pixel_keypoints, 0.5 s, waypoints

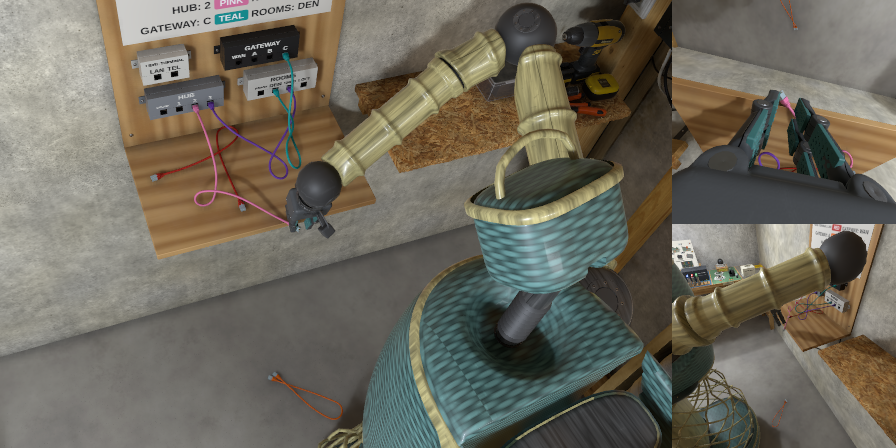R -80 -13 1570, -21 27 94, -95 18 -26, 23. Base. Camera 2260, 12 -56 -82

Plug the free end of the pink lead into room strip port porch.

R470508494465495496450512498 B500500500
